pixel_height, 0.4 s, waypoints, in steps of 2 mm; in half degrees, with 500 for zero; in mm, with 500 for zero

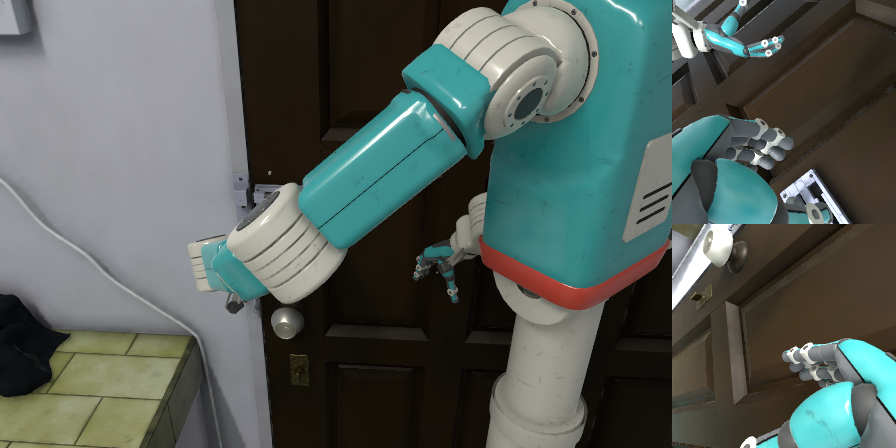R 149 491 710, 0 100 0, -59 0 81, 63, tips 10 -8 81, 14 69 82, 3 70 83, -8 70 80, -19 69 68. L -79 414 705, -10 34 93, -99 0 -11, 41, tips 10 -5 82, 14 -56 83, 3 -56 83, -8 -57 80, -18 -58 72. Camera 1523, 0 47 88, 100 1 0

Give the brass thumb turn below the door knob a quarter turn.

R430336467500500500500 L286299505500500500499t500500500i500500499m500500500r500499500l500500500
